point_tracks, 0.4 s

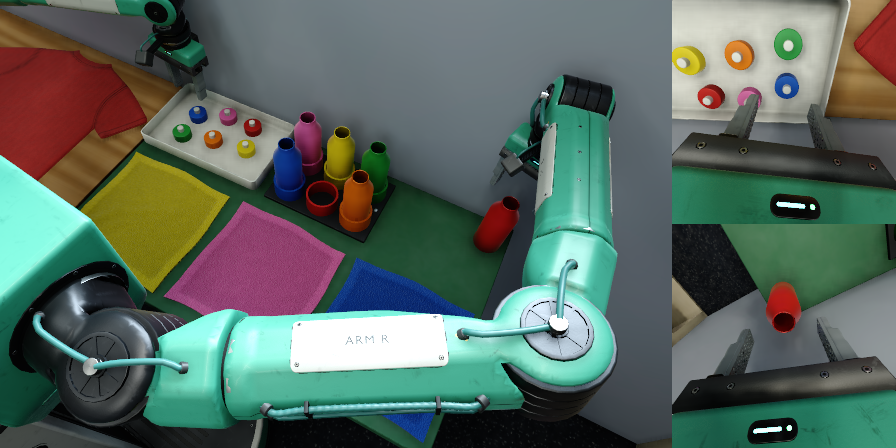R 316 -55 815, -5 51 86, -72 -62 32, 77. L -321 -300 1025, -3 52 86, -83 -50 27, 60. Base. Camera 841, 4 -51 -86
0: (546.9, 147.0, 0.712)
1: (540.8, 208.6, 0.799)
2: (493.6, 175.1, 0.831)
10: (174.2, 39.3, 0.922)
11: (175.0, 78.3, 1.036)
12: (202.2, 93.7, 1.014)
base: (0.000, 0.000, 0.000)

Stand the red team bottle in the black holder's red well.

0: (545.2, 149.9, 0.717)
1: (539.5, 210.7, 0.805)
2: (492.6, 177.4, 0.836)
10: (173.9, 39.2, 0.922)
11: (174.8, 78.3, 1.036)
12: (202.1, 93.6, 1.014)
base: (0.000, 0.000, 0.001)
